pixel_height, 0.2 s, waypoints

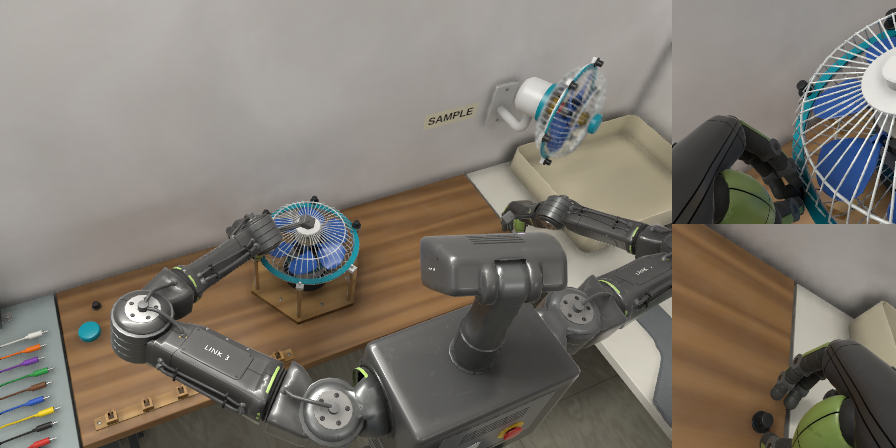R 528 1183 1014, 0 100 0, -14 0 99, 28, tips 15 25 124, 24 68 125, 6 68 125, -10 40 66, -22 39 59. L -118 1071 832, -1 100 2, 40 2 -92, 4, tips 16 -35 124, 24 -55 125, 6 -53 123, -10 -43 56, -22 -42 51. Base. Camera 1222, 4 76 65, 100 -6 0

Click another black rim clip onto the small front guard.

R510232039500500500501t500500500i500500500m500500500r500501500l500500500 L255258132497500499496t502479492i498509497m500506498r500500500l501501500 B500500500
